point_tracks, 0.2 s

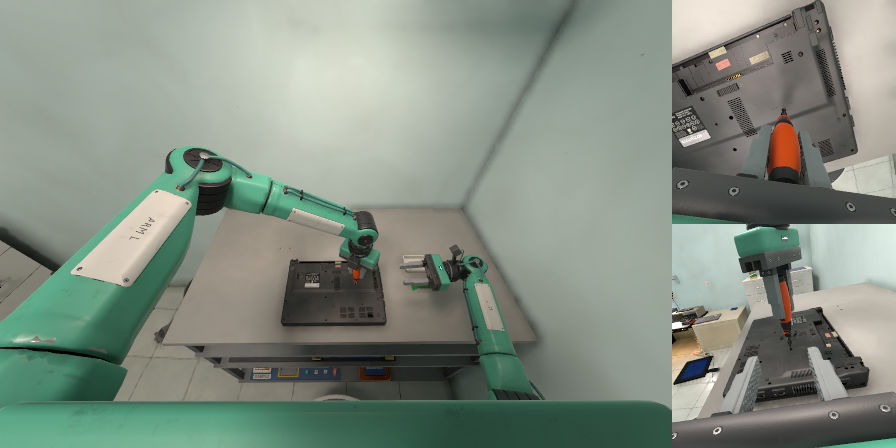R 227 164 732, -99 9 8, -1 -72 69, 50. L 68 156 729, 0 69 72, 86 36 -35, 26. Base. Head 0 46. Camera 759, 0 -69 -72
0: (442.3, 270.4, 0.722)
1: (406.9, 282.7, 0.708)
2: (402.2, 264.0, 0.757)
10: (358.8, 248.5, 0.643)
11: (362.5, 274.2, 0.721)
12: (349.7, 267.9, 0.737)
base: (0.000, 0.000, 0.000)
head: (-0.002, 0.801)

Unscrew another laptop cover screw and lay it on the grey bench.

0: (442.2, 270.3, 0.723)
1: (406.8, 282.6, 0.709)
2: (402.1, 263.9, 0.757)
10: (358.7, 249.4, 0.646)
11: (359.0, 271.8, 0.733)
12: (352.9, 271.9, 0.732)
